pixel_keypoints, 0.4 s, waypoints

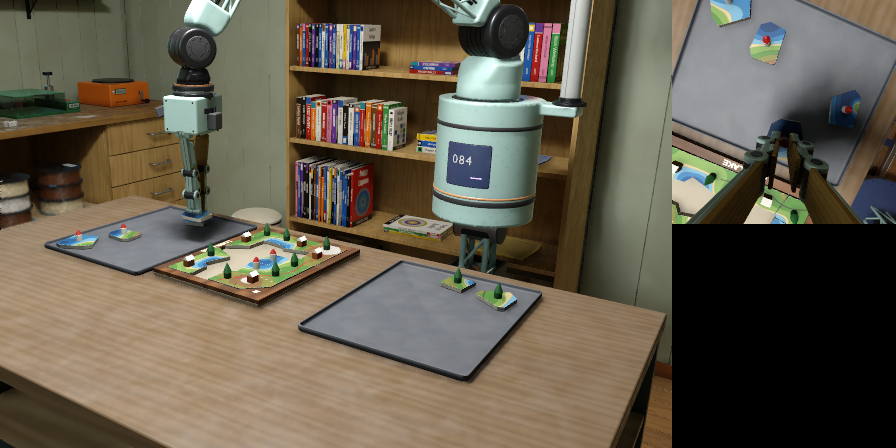R -315 -49 1520, -3 96 29, 31 -27 91, 12. Camera 1298, 2 -96 -29

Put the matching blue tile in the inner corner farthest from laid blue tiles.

R373389487376470491374466483
